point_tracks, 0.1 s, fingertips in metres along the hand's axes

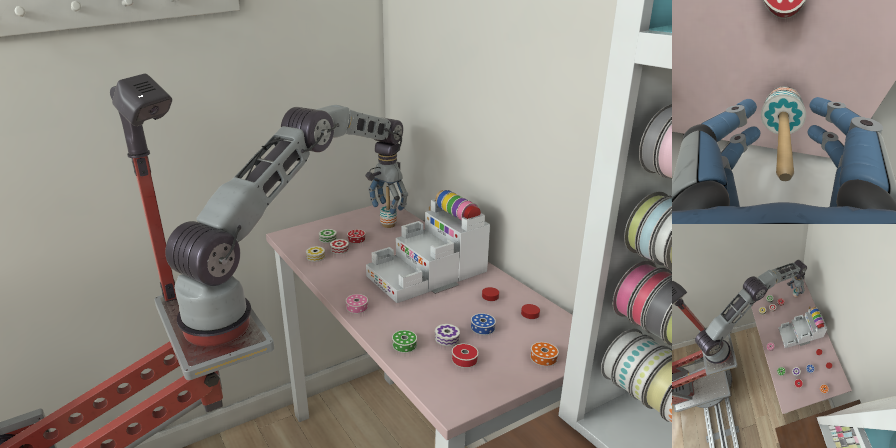R 171 -64 1893, 5 90 44, -66 -30 69, 59, tips 19 -38 146, 18 37 146, -18 37 146, -18 -38 146. Base. Camera 856, -6 -90 -44
0: (386.7, 169.4, 1.840)
1: (395.8, 207.0, 1.866)
2: (378.4, 200.3, 1.920)
3 thumb: (0.019, -0.038, 0.146)
4 index: (0.018, 0.037, 0.146)
5 middle: (-0.018, 0.037, 0.146)
6 ring: (-0.018, -0.038, 0.146)
base: (0.000, 0.000, 0.000)

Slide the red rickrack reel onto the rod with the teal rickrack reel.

0: (382.4, 167.8, 1.824)
1: (393.7, 206.4, 1.844)
2: (372.3, 198.5, 1.908)
3 thumb: (0.018, -0.045, 0.146)
4 index: (0.018, 0.046, 0.146)
5 middle: (-0.018, 0.046, 0.146)
6 ring: (-0.018, -0.045, 0.146)
